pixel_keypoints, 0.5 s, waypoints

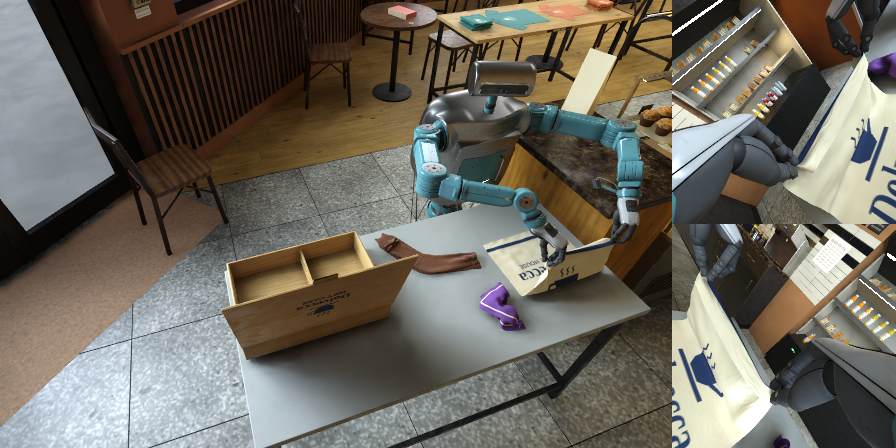R 674 112 1264, 13 78 61, 68 37 -63, 0, tips 13 37 125, 23 49 125, 5 54 126. L 924 49 1322, 0 81 58, 10 -58 81, 0, tips 14 -39 125, 23 -48 125, 5 -50 126. Base. Camera 1162, -2 -71 -70

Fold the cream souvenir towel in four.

R704495539694535537701539537t504526490i496486493m499491496 L776464536760504538764512532t503477491i496514494m500507496 B500500500
